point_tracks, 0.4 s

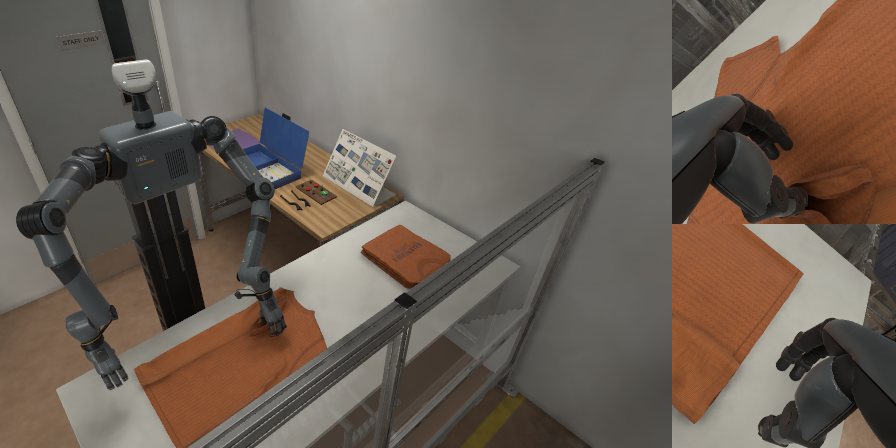R -720 485 1455, -13 65 75, 64 64 -43, 51, tips 17 13 124, 27 81 124, 6 81 124, -16 81 121. L -258 399 1705, -14 71 69, -65 -59 48, 42, tips 17 -17 123, 26 -76 125, 6 -76 124, -15 -76 121. Base. Camera 2195, 2 -80 -60
0: (106.7, 355.1, 1.365)
1: (111.5, 362.1, 1.470)
2: (120.7, 379.1, 1.439)
3: (0.017, 0.013, 0.124)
4: (0.027, 0.081, 0.124)
5: (0.006, 0.081, 0.124)
6: (-0.016, 0.081, 0.121)
10: (269.1, 308.7, 1.622)
11: (263.4, 321.0, 1.720)
12: (272.7, 332.3, 1.690)
13: (0.017, -0.017, 0.123)
14: (0.026, -0.076, 0.125)
15: (0.006, -0.076, 0.124)
16: (-0.015, -0.076, 0.121)
base: (0.000, 0.000, 0.000)

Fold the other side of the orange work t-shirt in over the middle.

0: (106.6, 355.1, 1.365)
1: (111.4, 362.0, 1.470)
2: (120.6, 379.1, 1.439)
4: (0.026, 0.081, 0.124)
6: (-0.015, 0.081, 0.121)
10: (270.6, 309.5, 1.616)
11: (267.5, 325.5, 1.707)
12: (276.9, 335.5, 1.672)
14: (0.027, -0.076, 0.124)
15: (0.006, -0.077, 0.124)
